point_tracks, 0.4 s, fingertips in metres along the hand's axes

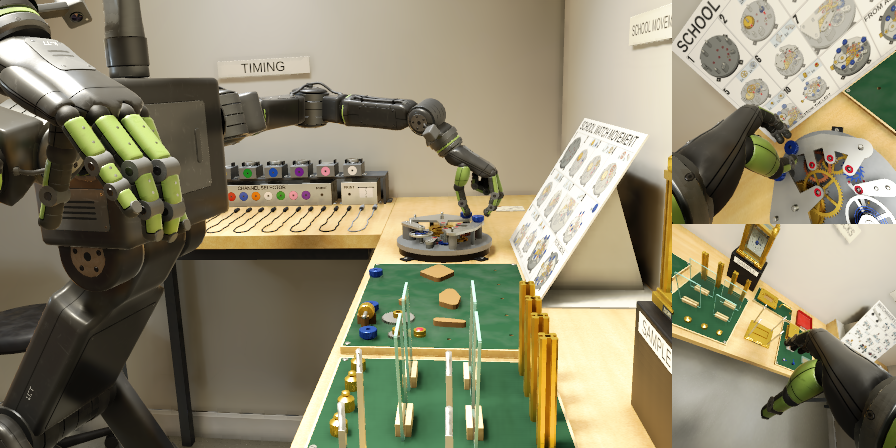R -174 -5 482, 5 98 22, 93 3 -36, 96, tips 15 -12 123, 21 106 124, 4 106 125, -13 107 122, -28 104 102. L 298 -31 1322, 5 98 21, -97 -1 25, 26, tips 16 -26 124, 23 -67 125, 6 -66 125, -10 -43 56, -22 -42 51. Base. Camera 344, -5 -98 -21
0: (87.4, 54.7, 0.456)
1: (50.2, 214.3, 0.503)
2: (172.1, 218.4, 0.461)
3 thumb: (0.015, -0.012, 0.123)
4 index: (0.021, 0.106, 0.124)
5 middle: (0.004, 0.106, 0.125)
6 ring: (-0.013, 0.107, 0.122)
7 little: (-0.028, 0.104, 0.102)
10: (476.4, 151.3, 1.296)
11: (465.3, 208.4, 1.327)
12: (487.6, 208.4, 1.316)
13 thumb: (0.016, -0.026, 0.124)
14 index: (0.023, -0.067, 0.125)
15 middle: (0.006, -0.066, 0.125)
16 ring: (-0.010, -0.043, 0.056)
17 little: (-0.022, -0.042, 0.051)
base: (0.000, 0.000, 0.000)

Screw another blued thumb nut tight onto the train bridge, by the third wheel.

0: (88.1, 54.8, 0.456)
1: (50.7, 214.3, 0.503)
2: (172.7, 218.6, 0.462)
10: (476.8, 151.1, 1.296)
11: (468.2, 209.6, 1.311)
12: (485.5, 206.8, 1.332)
13 thumb: (0.015, -0.026, 0.124)
16 ring: (-0.010, -0.040, 0.065)
17 little: (-0.021, -0.040, 0.058)
